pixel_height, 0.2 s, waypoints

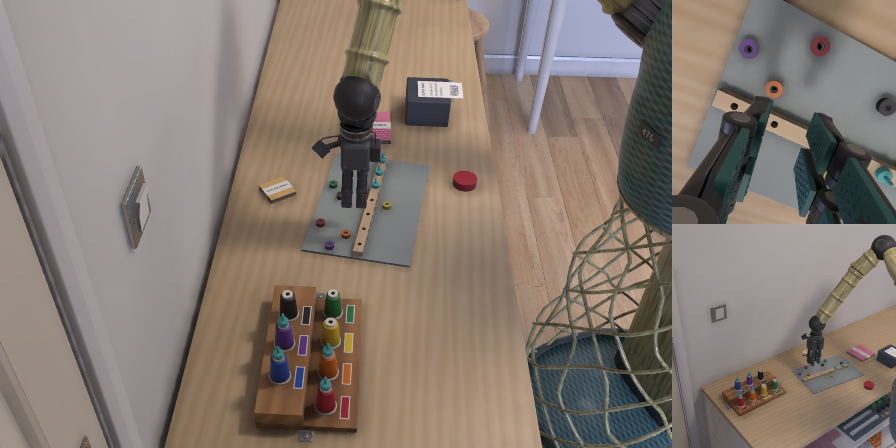R 40 969 1181, 0 100 -1, 5 1 100, 30. Base. Camera 1080, 0 67 75, 100 0 0

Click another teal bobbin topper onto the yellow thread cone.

R362181103501501500500 B500500500
